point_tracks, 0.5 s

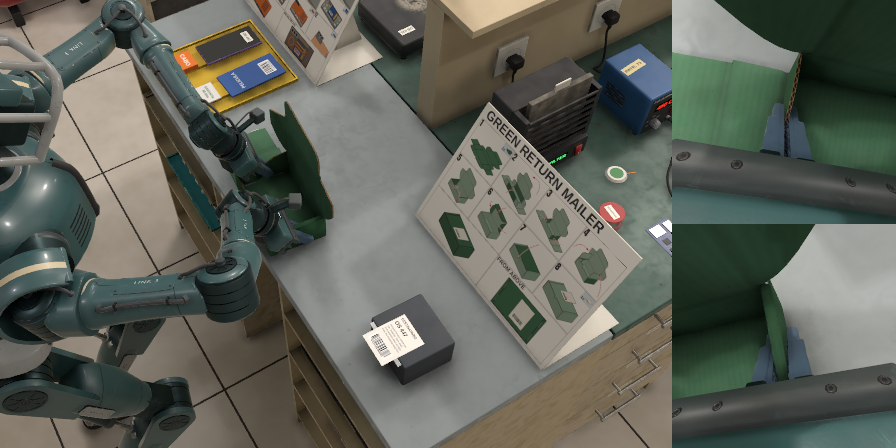R -64 24 1694, 59 24 77, 39 75 -53, 10. L -153 -117 1795, 48 33 81, 39 75 -53, 3. Base. Camera 2278, -1 -58 -82
0: (265.7, 220.4, 1.602)
1: (301.2, 229.1, 1.702)
2: (306.5, 240.0, 1.686)
10: (232.9, 147.3, 1.697)
11: (266.8, 173.0, 1.789)
12: (263.2, 165.6, 1.801)
base: (0.000, 0.000, 0.000)

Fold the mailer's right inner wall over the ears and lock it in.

0: (267.2, 227.7, 1.621)
1: (303.2, 236.4, 1.720)
2: (308.1, 246.7, 1.704)
10: (233.2, 149.1, 1.705)
11: (266.4, 174.9, 1.796)
12: (263.2, 168.3, 1.807)
